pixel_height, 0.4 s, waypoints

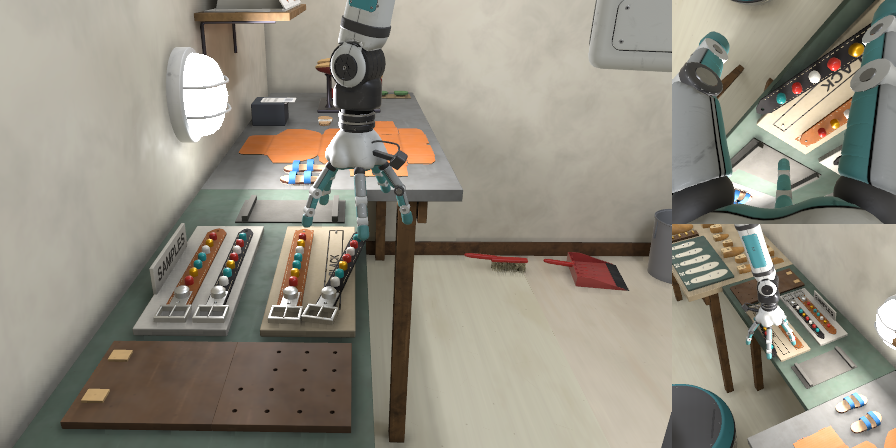R 32 374 914, -1 100 0, -97 -1 24, 158, tips 0 -90 147, 108 -35 134, 53 73 147, -53 72 147, -108 -35 133. Base. Camera 437, 0 40 92, 100 1 0

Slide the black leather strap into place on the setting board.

R355213059500500500489t500512500i505498496m495493500r505493500l495499496 B500500500
